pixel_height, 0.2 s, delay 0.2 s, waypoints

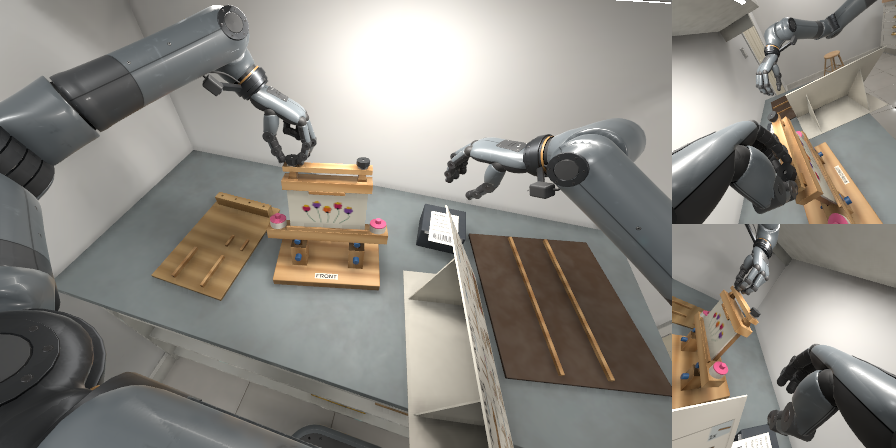R 258 387 443, -16 97 21, -57 -26 78, 34, tips 17 22 123, 26 72 125, 6 73 125, -15 72 121. L -95 357 498, -1 98 -18, -100 -1 -2, 22, tips 17 -29 123, 25 -68 125, 6 -66 124, -14 -42 56. Base. Head 17 49. Camera 684, 0 75 66, 100 0 0

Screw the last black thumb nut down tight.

R462183297500500500501t500499500i500500500m500500500r500500500 L289155327500465507503t500502500i500497500m500497500r500501501 B500500500 E502500
